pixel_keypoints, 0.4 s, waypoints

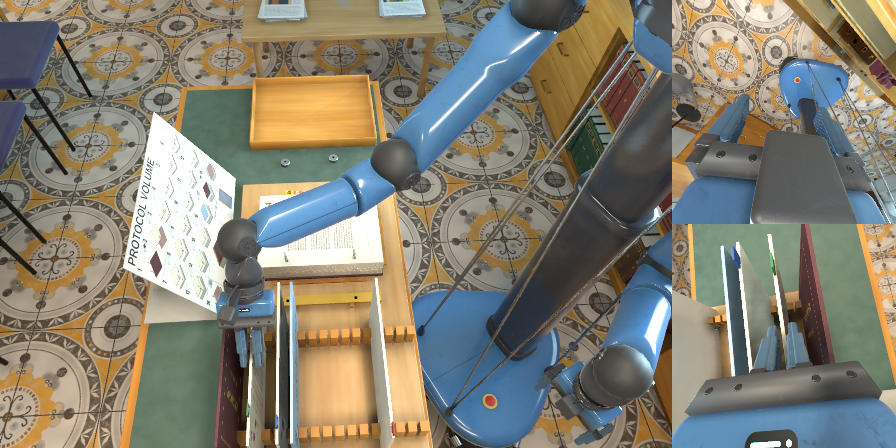R -152 239 903, 3 95 31, -100 4 -4, 15. L 410 337 907, -1 56 83, -48 -73 49, 94. Base. Camera 1105, 1 -56 -83

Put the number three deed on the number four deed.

R409607500421696500409697500 L753748500 B500500500
